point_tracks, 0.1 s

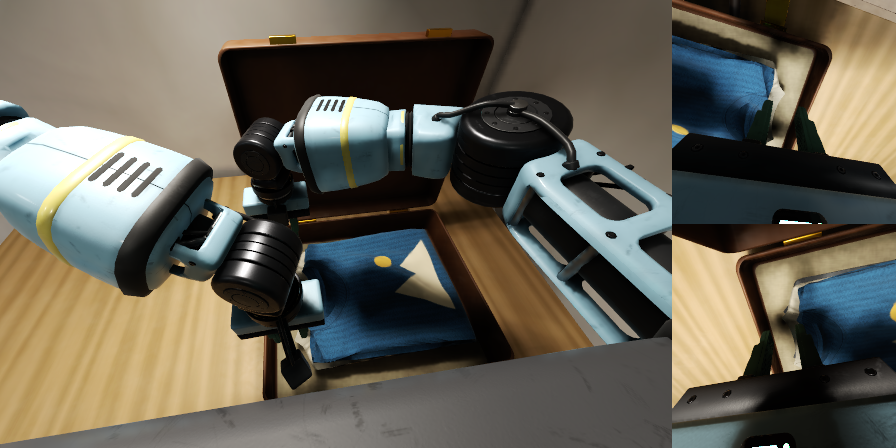R -107 22 545, 0 64 76, 98 -14 11, 30. L -73 173 414, 0 64 77, -98 14 -11, 30. Base. Head -8 50. Camera 1358, 0 -64 -77
0: (274.2, 191.7, 0.454)
1: (272.6, 235.2, 0.543)
2: (296.4, 231.9, 0.548)
10: (275.9, 300.9, 0.322)
11: (273.7, 333.8, 0.412)
12: (305.0, 328.1, 0.417)
base: (0.000, 0.000, 0.000)
head: (-0.140, 0.872)

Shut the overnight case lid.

0: (274.2, 191.5, 0.453)
1: (272.5, 235.1, 0.542)
2: (296.4, 231.7, 0.548)
10: (275.6, 300.5, 0.322)
11: (273.4, 333.8, 0.412)
12: (304.7, 328.1, 0.417)
head: (-0.141, 0.872)
